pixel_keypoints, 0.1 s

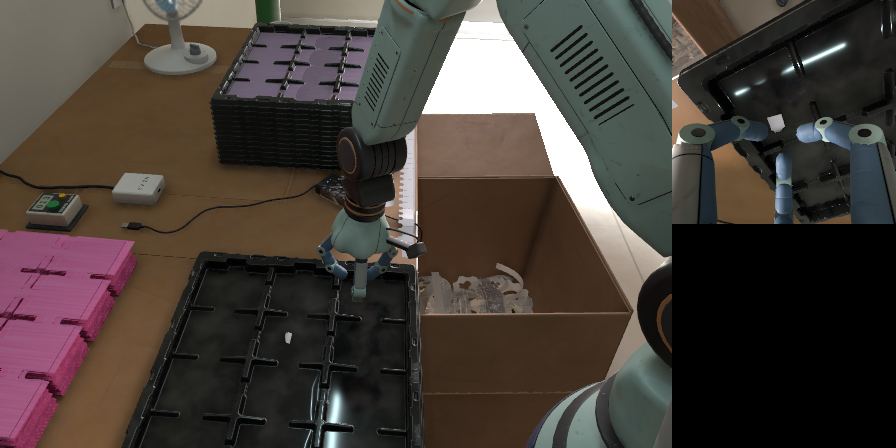R 31 97 899, -6 78 62, -86 28 -43, 35, tips 0 -28 133, 21 12 133, -21 12 132. Camera 1428, 0 -77 -64

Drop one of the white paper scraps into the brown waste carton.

R527504506535578507511596509t500501500i497498499m503498499
